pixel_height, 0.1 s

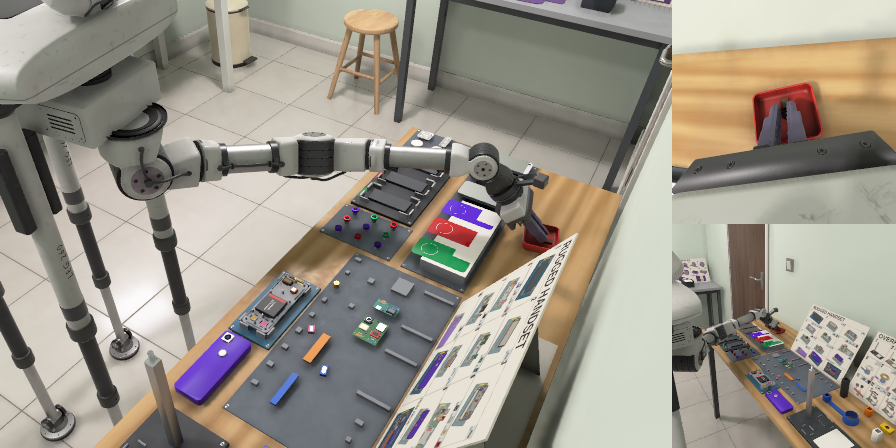R 485 851 970, 68 70 -22, -31 0 -95, 10. Base. Camera 870, 2 65 76, 100 -3 0

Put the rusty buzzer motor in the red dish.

R540233019500500500515 B500500500
